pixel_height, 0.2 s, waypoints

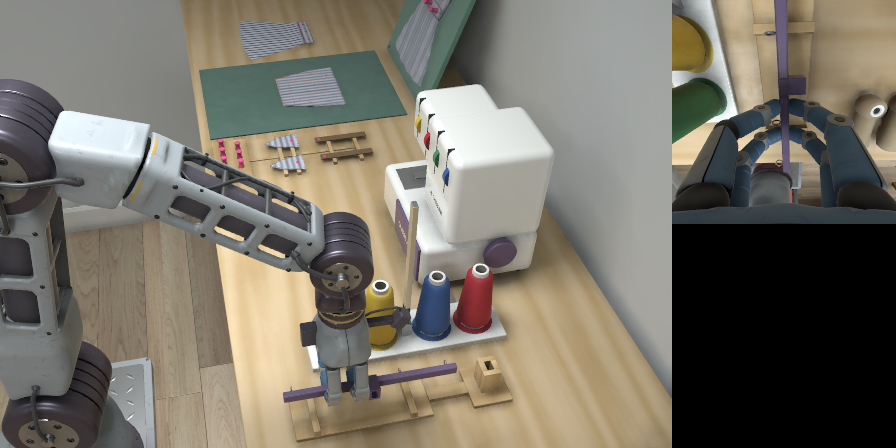R 3 880 657, 1 100 0, 21 0 -98, 3, tips 18 -8 145, 18 10 146, -18 10 145, -18 -8 145. Camera 944, 0 66 75, 100 1 0

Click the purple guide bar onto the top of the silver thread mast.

R341361114500499500497t500536472i500450455m500452458r500548456
